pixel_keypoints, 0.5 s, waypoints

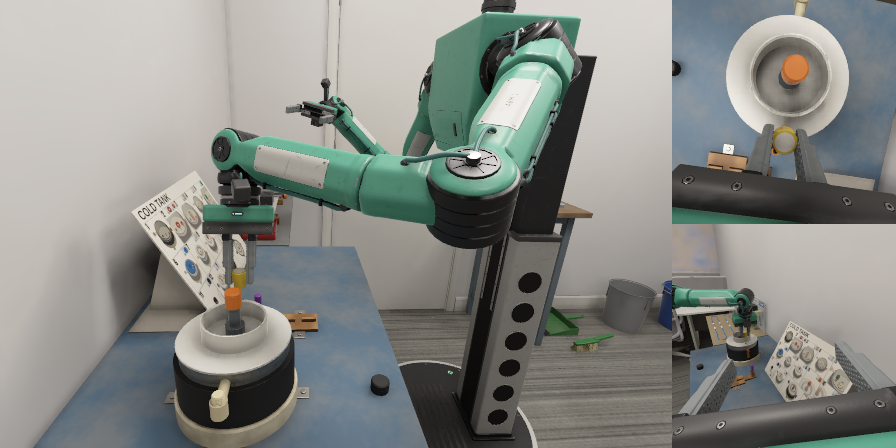R -96 -342 1110, -41 36 -84, -89 -35 28, 110. L -163 89 600, -1 100 4, -99 -1 -10, 23. Base. Camera 471, 4 -95 -32

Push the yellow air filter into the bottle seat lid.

R485331500487345500451328500 L406500519400604521411604517 B500500500
